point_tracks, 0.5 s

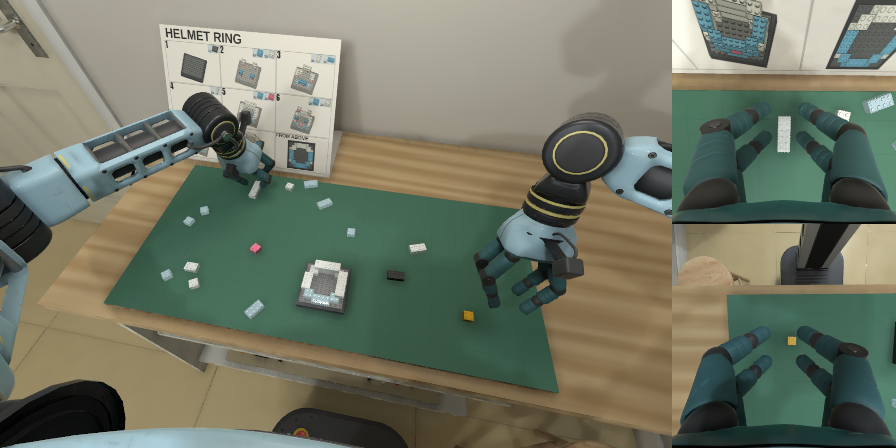R 253 102 451, -7 84 53, -98 -15 11, 27, tips 19 -22 131, 19 21 131, -19 22 131, -19 -22 131. L -190 -114 716, 7 25 96, 98 15 -11, 27, tips 19 22 131, 19 -21 131, -19 -22 131, -19 22 131. Base. Head 10 53. Camera 1355, 0 -59 -80
0: (541.6, 223.5, 0.387)
1: (523.1, 295.1, 0.449)
2: (489.9, 289.5, 0.454)
3: (0.019, -0.022, 0.131)
4: (0.019, 0.021, 0.131)
5: (-0.019, 0.022, 0.131)
6: (-0.019, -0.022, 0.131)
10: (233.9, 149.3, 0.600)
11: (263.6, 175.6, 0.713)
12: (244.4, 173.0, 0.719)
13: (0.019, 0.022, 0.131)
14: (0.019, -0.021, 0.131)
15: (-0.019, -0.022, 0.131)
16: (-0.019, 0.022, 0.131)
base: (0.000, 0.000, 0.000)
head: (0.175, 0.932)

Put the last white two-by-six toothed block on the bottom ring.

0: (541.4, 223.6, 0.388)
1: (523.0, 295.1, 0.449)
2: (489.8, 289.5, 0.454)
4: (0.019, 0.022, 0.131)
5: (-0.019, 0.023, 0.131)
10: (235.7, 155.8, 0.612)
11: (261.6, 180.3, 0.726)
12: (249.4, 178.5, 0.730)
13: (0.019, 0.013, 0.131)
14: (0.019, -0.013, 0.131)
15: (-0.019, -0.013, 0.131)
16: (-0.019, 0.013, 0.131)
head: (0.177, 0.932)
